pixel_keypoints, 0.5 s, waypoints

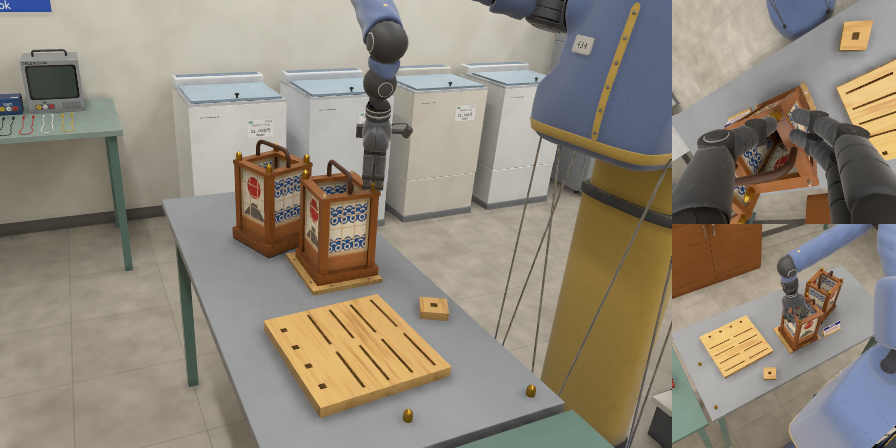R 97 -114 1497, -1 78 62, -12 62 -78, 16, tips 0 -20 177, 15 19 178, -15 18 178. Base. Camera 1620, 4 -91 -42

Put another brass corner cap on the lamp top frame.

R543360468541418471540432464t500495500i500505500m500505500 B500500500
